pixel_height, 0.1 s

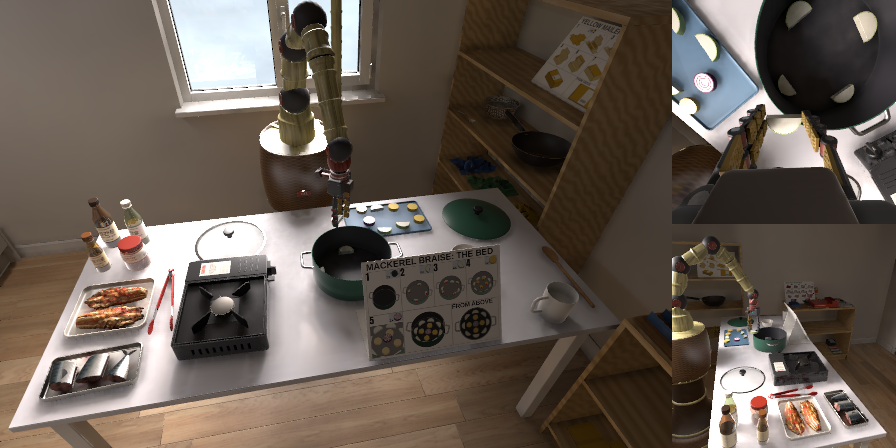R 7 857 1091, 0 100 0, -42 0 -91, 57. Base. Camera 1022, 0 63 77, 100 1 0

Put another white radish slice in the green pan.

R333223164499510501497 B500500500
